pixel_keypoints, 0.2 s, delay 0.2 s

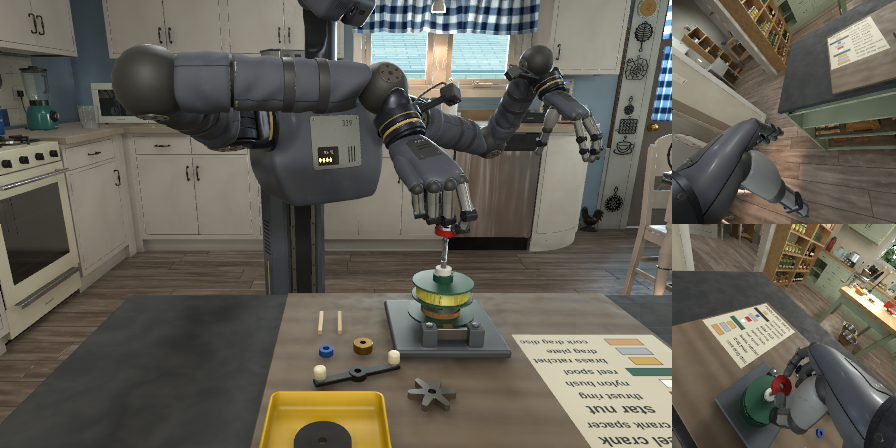R 151 11 624, 16 93 34, 37 26 -89, 15, tips 18 25 107, 18 66 108, 6 45 63, -10 42 56, -22 42 51. L 499 -156 1001, 0 96 28, -51 -24 83, 96, tips 15 12 123, 21 -106 124, 4 -106 125, -13 -107 122, -28 -104 102. Base. Camera 344, 0 -96 -28

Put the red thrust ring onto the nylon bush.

R599422515603543503611549525t499505497i501492496m500500500r500500500l501499501 L731309500 B500500500
